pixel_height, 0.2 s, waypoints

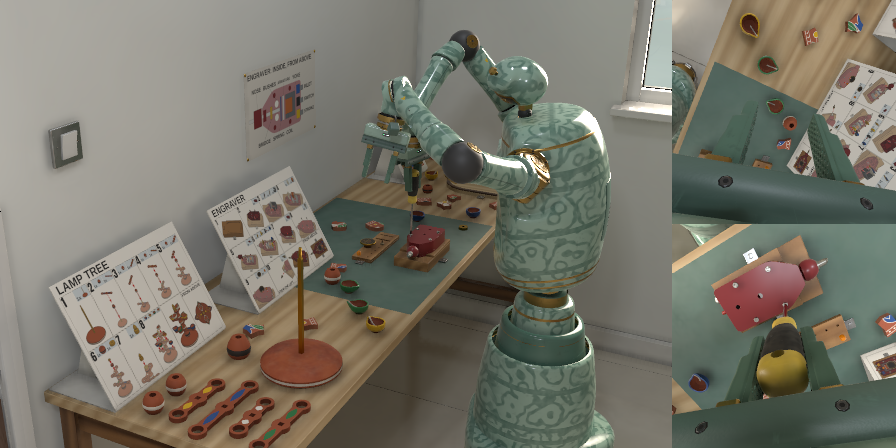R 228 846 2390, 5 100 -3, -65 1 -76, 31. L 105 704 2064, -24 96 -14, -95 -21 22, 48. Base. Camera 1079, 0 38 93, 100 -1 0

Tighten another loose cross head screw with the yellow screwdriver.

R412186229500521501469 L375174375500500500500 B500500500
